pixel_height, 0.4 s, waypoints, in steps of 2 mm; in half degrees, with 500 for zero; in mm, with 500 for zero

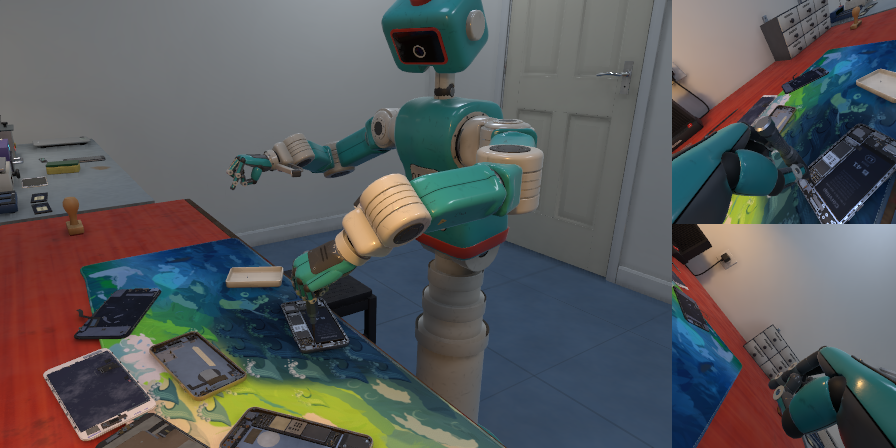R -206 244 984, -55 74 -38, -61 -67 -42, 0, tips 14 29 53, 12 32 82, 4 29 49, -6 27 43, -15 25 40. L -31 277 568, -9 89 45, 98 0 20, 4, tips 11 -22 83, 11 -42 83, 4 -29 43, -6 -27 38, -14 -27 34. Camera 1108, 0 31 95, 100 1 0

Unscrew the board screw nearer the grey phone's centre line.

R233185432t500500500i500500500m500500500r500500500l500500500 L309289418500500500496t500489497i501511497r500500500l500500500
